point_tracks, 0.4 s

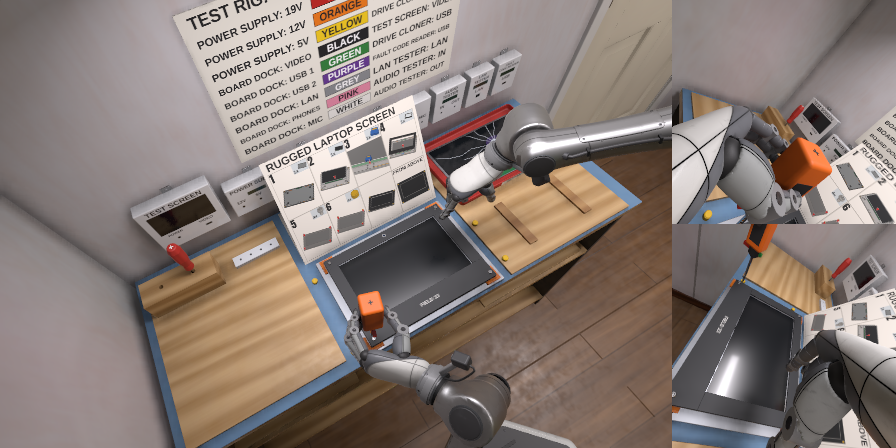R 303 -37 890, 23 46 86, -95 29 10, 71, tips 9 -10 133, 16 107 136, 6 47 80, -11 43 72. L 67 173 727, -18 -64 75, 97 -25 2, 36, tips 14 -24 133, 25 -75 136, 7 -76 136, -12 -77 131. Base. Camera 1726, -10 -52 -85
0: (469.3, 178.1, 0.787)
1: (484.9, 201.4, 0.885)
2: (446.3, 212.7, 0.894)
3: (0.009, -0.010, 0.133)
4: (0.016, 0.107, 0.136)
5: (0.006, 0.047, 0.080)
6: (-0.011, 0.043, 0.072)
10: (388.5, 373.4, 0.637)
11: (384.6, 310.6, 0.727)
12: (356.2, 318.0, 0.726)
13: (0.014, -0.024, 0.133)
14: (0.025, -0.075, 0.136)
15: (0.007, -0.076, 0.136)
16: (-0.012, -0.077, 0.131)
base: (0.000, 0.000, 0.000)

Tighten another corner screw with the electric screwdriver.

0: (469.3, 178.1, 0.787)
1: (484.9, 201.4, 0.885)
2: (446.4, 212.7, 0.894)
4: (0.016, 0.112, 0.134)
10: (389.0, 373.3, 0.635)
11: (381.5, 312.3, 0.727)
12: (360.6, 317.7, 0.726)
13: (0.018, -0.067, 0.116)
14: (0.022, -0.049, 0.127)
15: (0.006, -0.063, 0.131)
16: (-0.011, -0.071, 0.130)
